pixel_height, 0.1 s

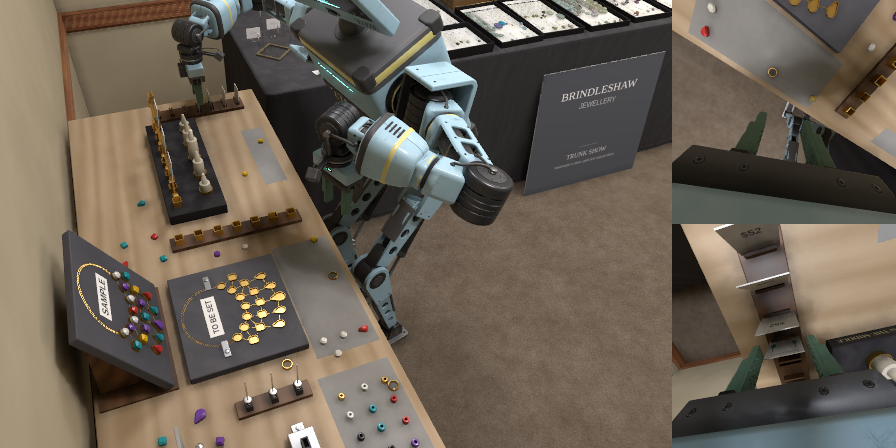R -422 972 1628, 0 100 -1, 35 -1 -94, 61. L 17 851 978, 1 100 1, -66 0 75, 48. Base. Camera 1033, 1 68 73, 100 -2 0

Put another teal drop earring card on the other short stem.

R197096056500500500500 L336202182 B500500500
